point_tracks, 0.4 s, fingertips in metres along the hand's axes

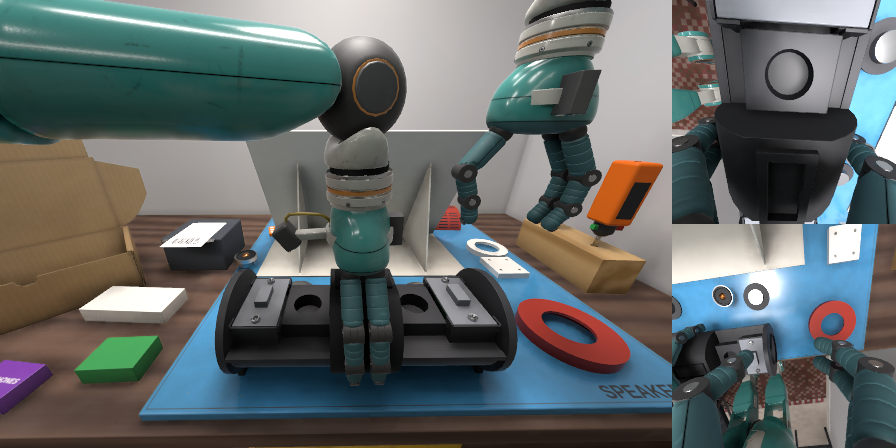R 201 -13 268, 0 93 38, 100 2 -7, 66, tips 0 -42 145, 12 41 147, -12 41 147. L 28 113 273, 4 92 39, -1 -39 92, 107, tips 0 63 145, 12 -61 146, -12 -61 147. Base. Head -9 23. Camera 1077, 0 -92 -39
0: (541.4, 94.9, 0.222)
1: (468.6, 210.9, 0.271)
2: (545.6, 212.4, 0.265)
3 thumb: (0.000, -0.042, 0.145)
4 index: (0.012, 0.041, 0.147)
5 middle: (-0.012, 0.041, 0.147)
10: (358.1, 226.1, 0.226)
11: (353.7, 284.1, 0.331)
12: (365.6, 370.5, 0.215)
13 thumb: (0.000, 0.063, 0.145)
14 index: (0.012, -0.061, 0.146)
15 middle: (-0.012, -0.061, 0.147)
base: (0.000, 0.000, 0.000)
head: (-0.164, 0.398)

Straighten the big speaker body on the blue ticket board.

0: (541.3, 94.9, 0.222)
1: (468.5, 210.9, 0.271)
2: (545.6, 212.4, 0.265)
3 thumb: (0.000, -0.043, 0.145)
10: (357.9, 225.9, 0.225)
11: (353.0, 279.8, 0.340)
12: (367.3, 381.0, 0.206)
13 thumb: (0.000, 0.073, 0.146)
14 index: (0.012, -0.074, 0.146)
15 middle: (-0.012, -0.074, 0.147)
